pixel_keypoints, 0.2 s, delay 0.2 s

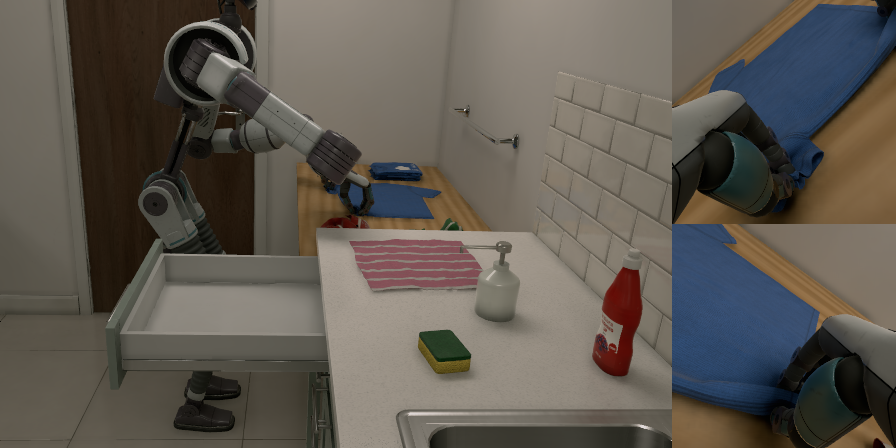R 68 -50 2217, 0 94 33, 100 -2 5, 5, tips 23 49 150, 30 73 152, 6 76 153. L -32 -154 2487, -4 94 33, -99 -9 14, 0, tips 22 -59 150, 28 -74 156, 6 -58 149. Base. Camera 1503, 5 -94 -33

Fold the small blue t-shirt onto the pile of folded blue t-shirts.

R519429500517479500521478500t500505500i500496500m500497500 L492397500489441500493442500t504473486i500530487m501502499 B500500500
